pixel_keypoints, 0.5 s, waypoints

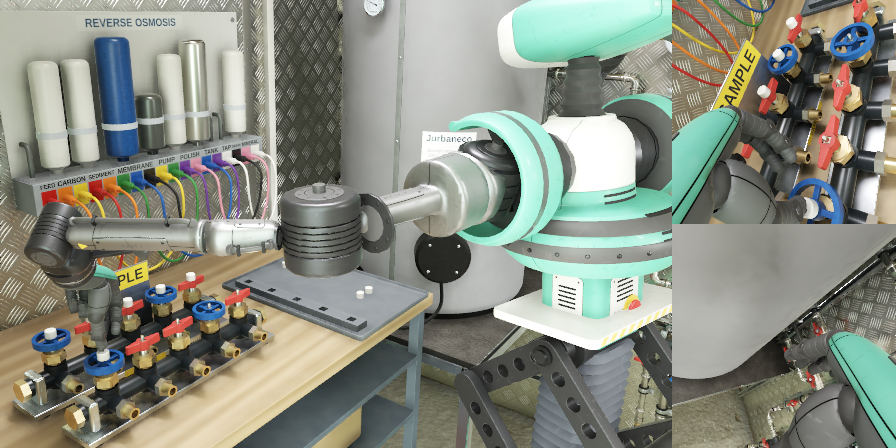R 551 -259 1384, -1 95 31, -13 -31 94, 96, tips 15 -12 123, 21 106 124, 4 106 125, -13 107 122, -28 104 102. L -342 163 930, -1 95 32, 11 32 -94, 30, tips 15 -24 124, 24 -69 125, 6 -69 125, -10 -40 66, -21 -39 60. Base. Camera 597, 1 -95 -32

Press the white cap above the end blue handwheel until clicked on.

R754241500760330500734318500 L262567505268688508275665503t502500500i500500500m500500500r500500500l500500500 B500500500
